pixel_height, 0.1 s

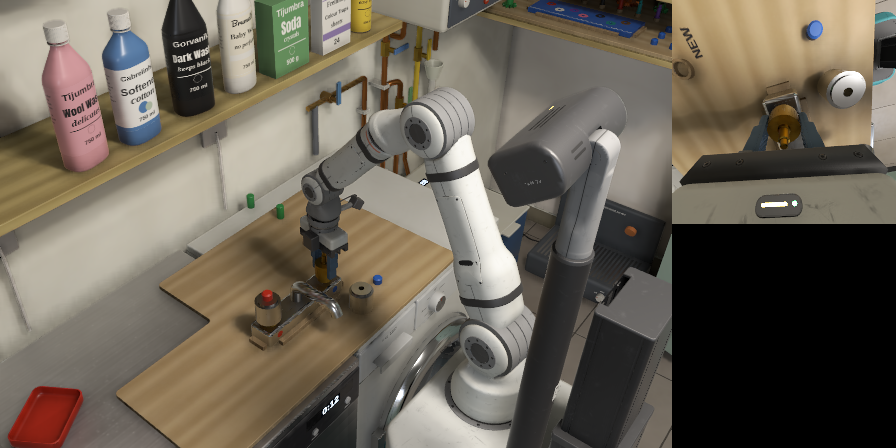R -27 1064 1237, 0 100 0, 64 0 -77, 41. Base. Camera 1147, 0 61 80, 100 0 0

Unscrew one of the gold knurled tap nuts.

R323266085499441500490 B500500500
